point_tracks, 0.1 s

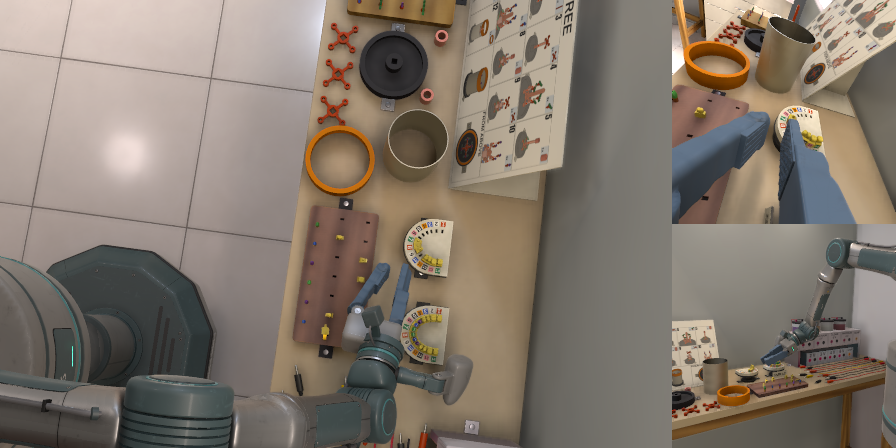R 102 80 1206, 26 -75 61, 97 23 -12, 17. Base. Camera 1301, 1 -13 -99
0: (382.6, 336.8, 1.134)
1: (387.8, 270.6, 1.209)
2: (410.2, 276.1, 1.204)
base: (0.000, 0.000, 0.000)

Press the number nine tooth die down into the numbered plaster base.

0: (402.3, 315.9, 1.133)
1: (409.6, 254.0, 1.212)
2: (431.7, 260.3, 1.207)
